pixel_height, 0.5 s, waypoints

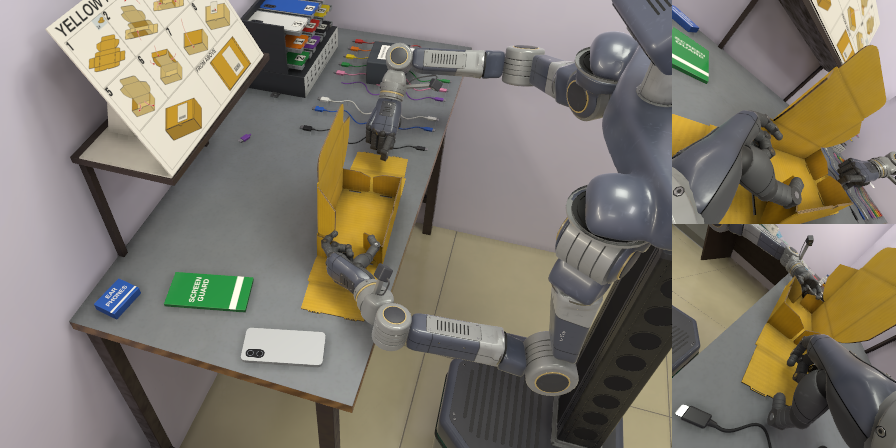R 111 983 1169, -5 99 -15, -29 -16 -94, 26, tips 16 18 107, 16 76 107, 6 43 74, -9 40 66, -21 39 60. L 17 938 853, 21 8 98, 98 2 -21, 42, tips 18 -8 118, 14 -86 120, 7 -43 74, -10 -41 66, -22 -40 59. Base. Camera 1005, -1 73 69, 100 2 0

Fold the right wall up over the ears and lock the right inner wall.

R383158012500499499499i500500500m500500499r500500500l500500500 L351240054499500499512t481508497i494492499m500500500r500500500l500500500 B500500500
